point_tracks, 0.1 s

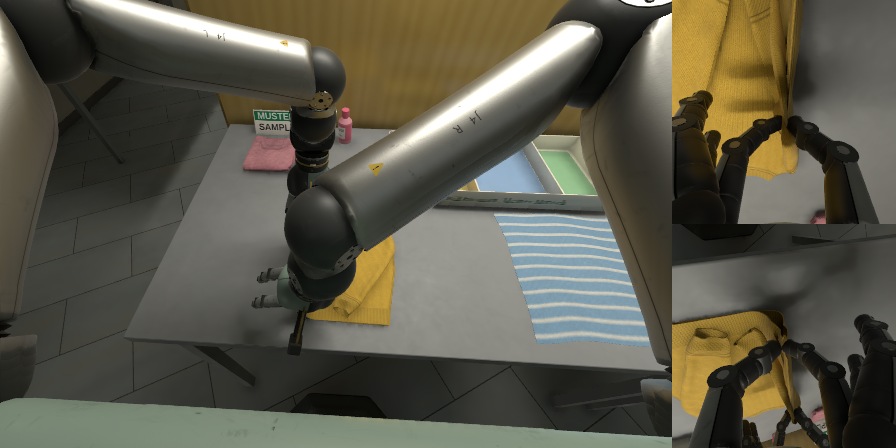R -66 136 525, -21 39 90, -97 -19 -15, 0, tips 0 -12 145, 23 77 145, 0 5 148, -23 78 145. L -56 -1 609, -8 73 68, -100 -9 -3, 0, tips 0 12 146, 23 -78 145, 0 -6 148, -23 -77 145. Base. Head 3 52. Camera 559, 0 -61 -79
0: (308.2, 283.6, 0.417)
1: (305.2, 296.8, 0.526)
2: (294.6, 295.2, 0.523)
3: (0.000, -0.012, 0.145)
4: (0.023, 0.077, 0.145)
5: (0.000, 0.005, 0.148)
6: (-0.023, 0.078, 0.145)
10: (310.5, 175.8, 0.528)
11: (304.7, 222.2, 0.609)
12: (313.9, 223.0, 0.609)
13: (0.000, 0.012, 0.146)
14: (0.023, -0.078, 0.145)
15: (0.000, -0.006, 0.148)
16: (-0.023, -0.077, 0.145)
base: (0.000, 0.000, 0.000)
head: (0.051, 0.907)

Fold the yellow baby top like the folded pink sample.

0: (314.7, 285.2, 0.419)
1: (308.4, 298.0, 0.528)
2: (297.7, 296.2, 0.524)
3: (0.000, 0.014, 0.130)
5: (0.000, -0.034, 0.120)
10: (317.2, 177.1, 0.530)
11: (309.8, 222.9, 0.611)
12: (319.0, 223.8, 0.612)
13: (0.000, -0.003, 0.139)
15: (0.000, 0.016, 0.137)
